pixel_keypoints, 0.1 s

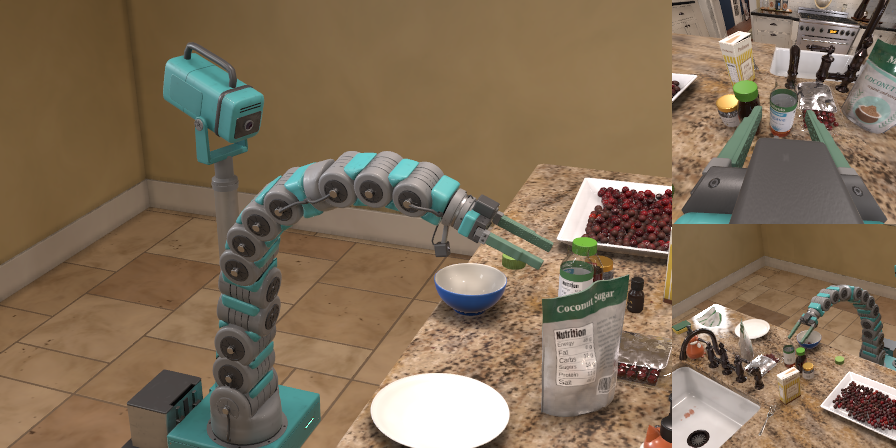R 345 49 1665, 86 47 -21, -40 37 -84, 64. Camera 1755, -3 -92 -40

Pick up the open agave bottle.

R653503496721539497711568497
